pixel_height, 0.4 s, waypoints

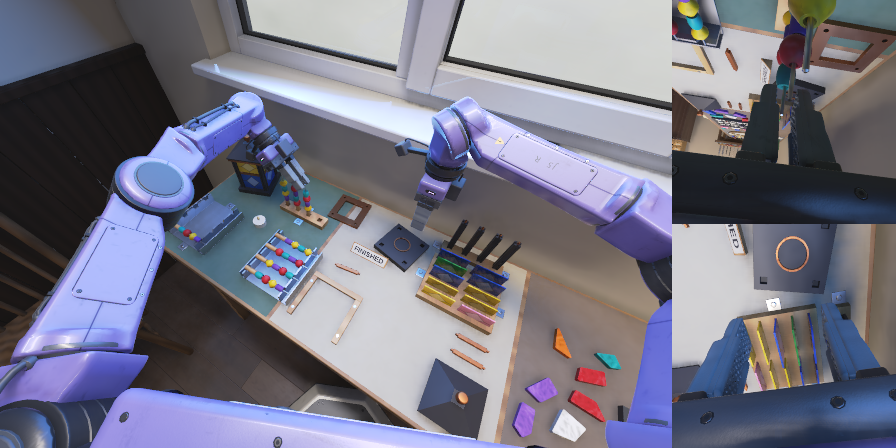R 197 443 374, 0 100 0, 53 1 85, 60. L -94 483 517, 57 74 -36, 53 0 85, 14. Base. Head 7 52. Camera 625, 0 79 61, 100 0 0

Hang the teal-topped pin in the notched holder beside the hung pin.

R423213182 L300183138500500500486 B500500500 E500500
